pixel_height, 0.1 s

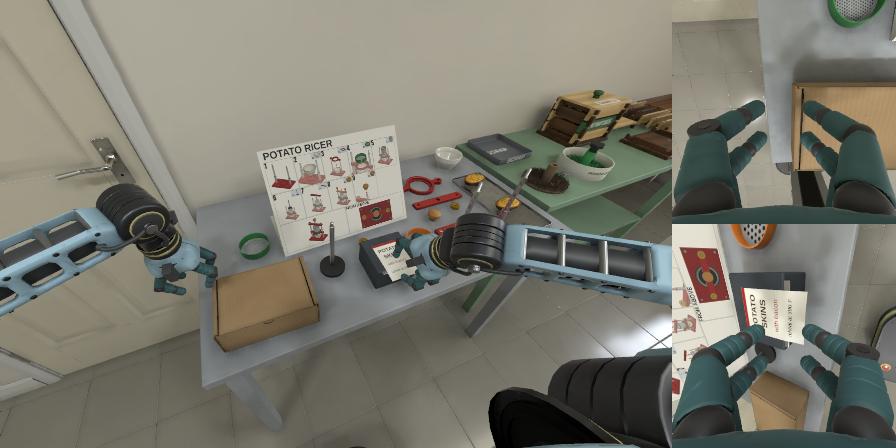R 162 472 361, -19 85 48, 30 52 -80, 35, tips 19 -26 131, 19 26 131, -19 26 131, -19 -26 131. L -297 466 316, -5 98 17, 95 -1 32, 36, tips 19 26 131, 19 -26 131, -19 -26 131, -19 26 131. Base. Head -22 44. Camera 607, 0 70 72, 100 0 0

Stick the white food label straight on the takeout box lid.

R409262133501500499501t500500500i500500500m500500500r500499500 L190278140499500500501t500501500i500500500m500500501r500500500 B500500500
